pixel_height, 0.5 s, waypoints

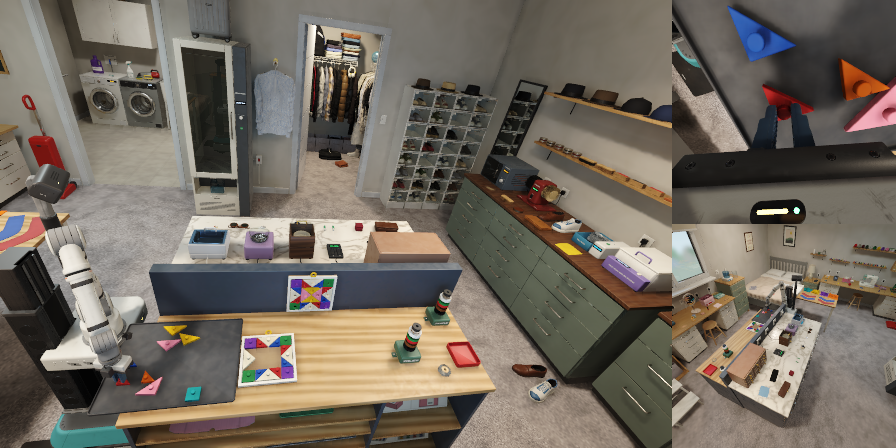R -679 1223 683, 1 100 -1, 100 -1 -6, 15. Base. Camera 1255, 7 53 85, 99 -13 0

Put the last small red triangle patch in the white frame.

R118376041500500500485 B500500500
